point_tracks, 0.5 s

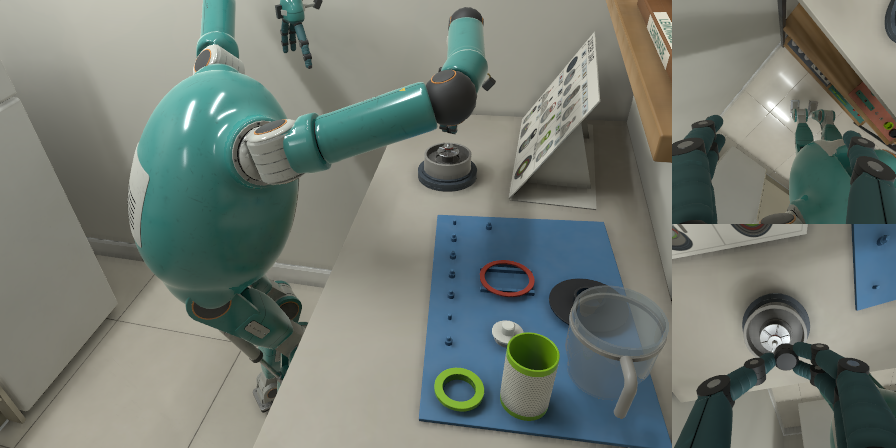R 278 -240 1286, 1 78 63, -42 57 -70, 17, tips 0 -17 145, 12 18 146, -12 17 146. L -100 -451 1424, 10 79 60, 40 52 -75, 126, tips 0 75 145, 12 -74 147, -12 -74 147. Base. Camera 767, -9 -79 -60
0: (457.5, 75.3, 1.211)
1: (452.9, 119.6, 1.299)
2: (448.7, 126.3, 1.273)
3: (0.000, -0.017, 0.145)
4: (0.012, 0.018, 0.146)
5: (-0.012, 0.017, 0.146)
10: (290.8, 6.5, 1.351)
11: (307.3, 61.5, 1.369)
12: (288.2, 45.8, 1.479)
13: (0.000, 0.075, 0.145)
14: (0.012, -0.074, 0.147)
15: (-0.012, -0.074, 0.147)
base: (0.000, 0.000, 0.000)

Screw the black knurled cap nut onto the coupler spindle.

0: (454.5, 81.8, 1.240)
1: (449.3, 126.0, 1.323)
2: (447.1, 130.0, 1.307)
3: (0.000, 0.010, 0.131)
4: (0.012, -0.008, 0.134)
5: (-0.012, -0.008, 0.135)
10: (290.9, 6.6, 1.352)
11: (307.3, 61.5, 1.369)
12: (288.2, 45.9, 1.479)
